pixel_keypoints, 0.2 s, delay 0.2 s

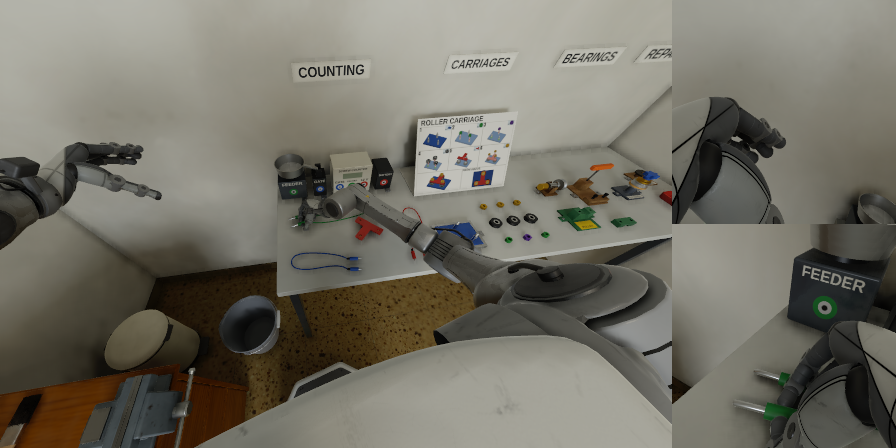R -131 0 857, -44 69 58, -36 -73 59, 1, tips 18 38 121, 20 62 123, 7 47 72, -11 45 63. L -393 -108 459, 51 -6 86, 59 75 -29, 104, tips 9 10 133, 25 -112 135, 7 -113 135, -11 -113 131. Base. Camera 677, 0 -63 -78

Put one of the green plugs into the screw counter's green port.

R484455472471490483470487477t500503499i500496498m500501496r500501498 L214404496319452497299391497 B500500500
